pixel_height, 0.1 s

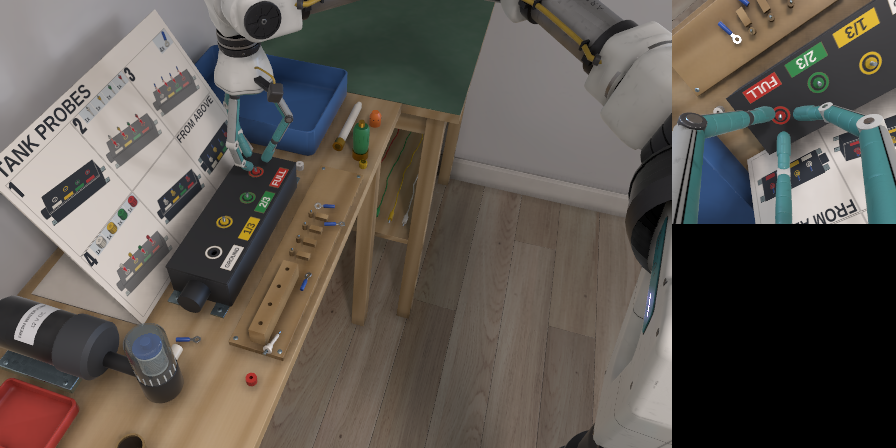R -128 639 740, 0 100 0, -99 1 -17, 23, tips 0 -18 200, 15 9 199, -16 9 199. Base. Camera 741, 1 73 68, 100 -1 0

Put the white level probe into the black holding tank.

R254174100502453498499t500500500i500500500m500500500 B500500500
